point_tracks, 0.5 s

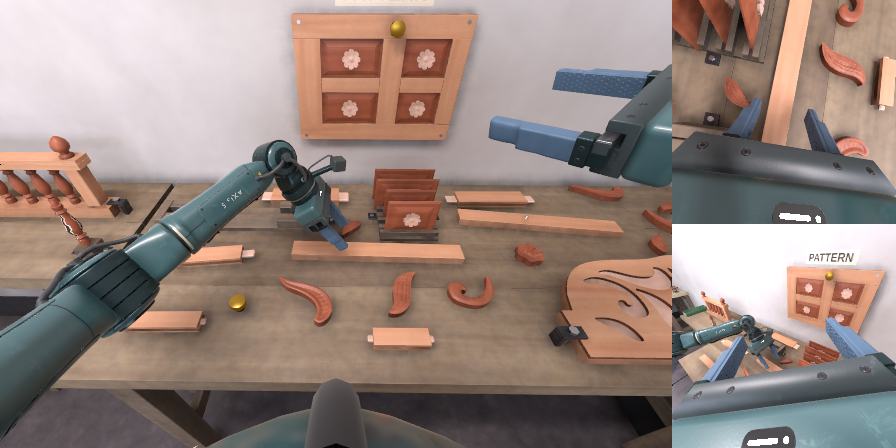R 206 -123 300, -60 -44 67, 77 -55 33, 110. L 11 18 625, 57 62 54, -4 67 -74, 61. Base. Head 0 42. Camera 503, 0 -74 -67
0: (707.9, 128.2, 0.219)
1: (499.8, 130.8, 0.278)
2: (569.6, 77.5, 0.321)
10: (305.2, 193.2, 0.560)
11: (339.8, 245.3, 0.595)
12: (340.8, 218.8, 0.655)
base: (0.000, 0.000, 0.000)
head: (0.000, 0.733)

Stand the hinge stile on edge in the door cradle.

10: (309.1, 198.8, 0.570)
11: (343.2, 249.6, 0.605)
12: (343.6, 223.0, 0.665)
head: (0.001, 0.731)
